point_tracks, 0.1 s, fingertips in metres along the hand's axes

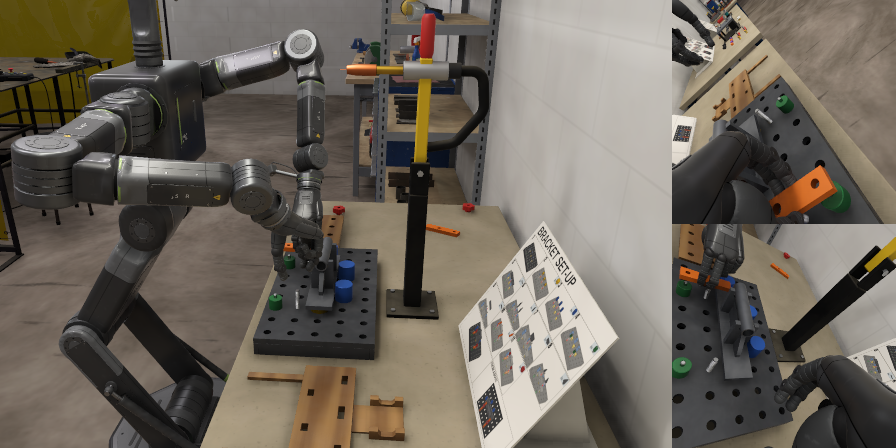R -78 84 1088, 0 92 39, 69 -28 66, 42, tips 15 18 124, 24 75 125, 6 75 125, -10 40 66, -22 39 59. L -86 52 1439, 1 93 37, 8 -37 93, 21, tips 15 -28 124, 24 -64 126, 6 -64 125, -10 -42 56, -22 -42 51. Base. Camera 670, 0 -92 -39
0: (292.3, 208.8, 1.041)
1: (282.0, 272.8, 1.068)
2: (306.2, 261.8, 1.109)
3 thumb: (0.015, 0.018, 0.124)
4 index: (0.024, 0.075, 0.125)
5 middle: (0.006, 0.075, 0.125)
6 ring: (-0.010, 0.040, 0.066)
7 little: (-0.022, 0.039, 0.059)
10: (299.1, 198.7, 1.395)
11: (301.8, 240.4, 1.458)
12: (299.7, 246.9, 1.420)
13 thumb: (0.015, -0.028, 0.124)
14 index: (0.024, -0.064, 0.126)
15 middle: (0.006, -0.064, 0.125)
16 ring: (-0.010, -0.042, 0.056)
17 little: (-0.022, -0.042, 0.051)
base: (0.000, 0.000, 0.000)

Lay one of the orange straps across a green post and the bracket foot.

7 little: (-0.021, 0.039, 0.059)
10: (299.1, 201.0, 1.397)
11: (301.5, 243.7, 1.454)
12: (300.1, 247.9, 1.429)
13 thumb: (0.016, -0.045, 0.119)
14 index: (0.023, -0.055, 0.122)
15 middle: (0.006, -0.056, 0.122)
16 ring: (-0.011, -0.042, 0.056)
17 little: (-0.021, -0.041, 0.051)
